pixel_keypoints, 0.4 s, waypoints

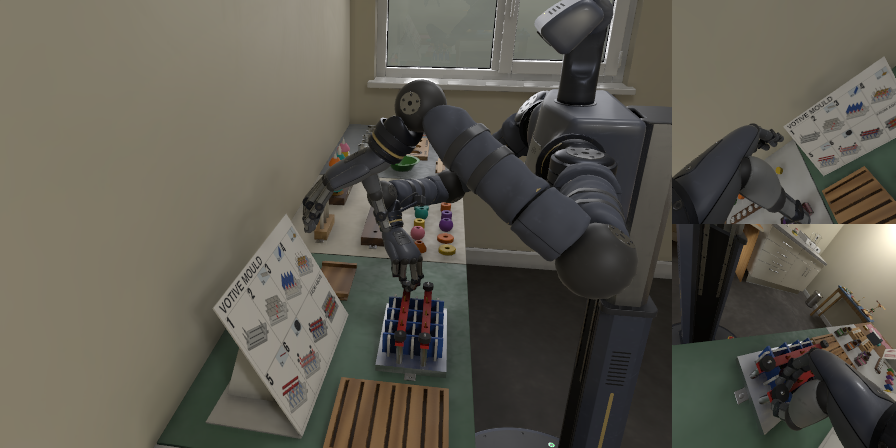R 174 143 1438, 1 91 41, 45 37 -81, 18, tips 16 30 124, 23 63 125, 7 63 125, -10 40 64, -21 39 58. L 21 -2 944, 1 91 41, 98 6 -16, 96, tips 15 12 123, 21 -106 124, 4 -106 125, -13 -107 122, -28 -104 102. Base. Camera 813, -1 -91 -41

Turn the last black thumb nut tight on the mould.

R572519501569582498571589505t502526491i498488496m499486495r500500496l501501496 L512389499 B500500500
